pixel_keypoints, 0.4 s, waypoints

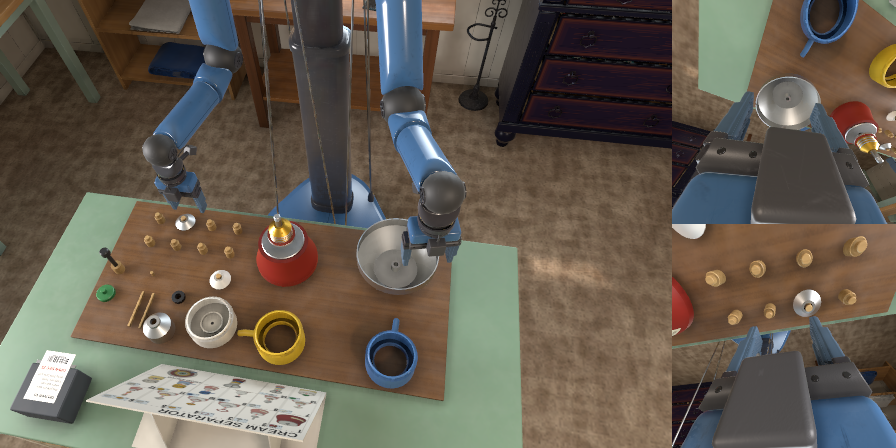R -402 -52 1328, 5 54 84, -98 -12 14, 70. L 193 68 1030, 4 55 84, -100 8 -1, 83. Base. Camera 1197, -4 -55 -84

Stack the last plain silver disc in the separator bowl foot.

R332446550360486546331480546 L597500500 B500500500
